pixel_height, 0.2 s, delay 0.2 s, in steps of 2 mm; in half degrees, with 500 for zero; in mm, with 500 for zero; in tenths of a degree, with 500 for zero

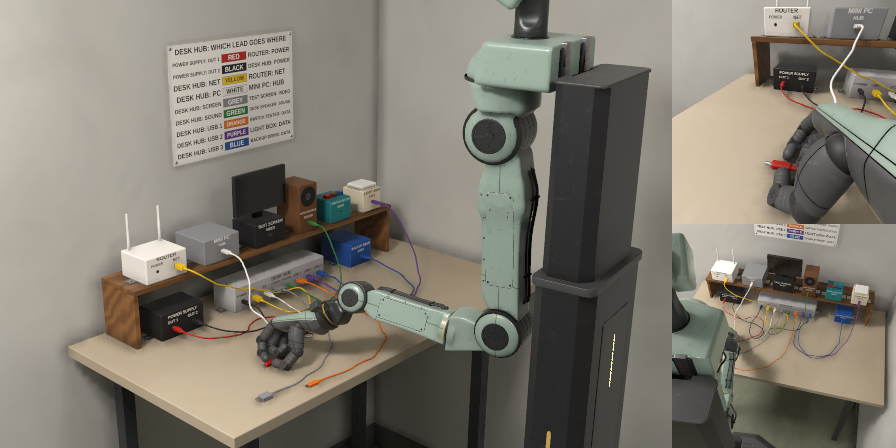R -152 982 1917, -45 83 -34, -67 -7 74, 6, tips 24 38 127, 24 75 131, 8 52 89, -14 48 79. Base. Camera 1760, 0 32 95, 100 0 0

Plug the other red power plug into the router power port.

R269367387500500500494t499503502i501492499m500500499r500501500 B500500500
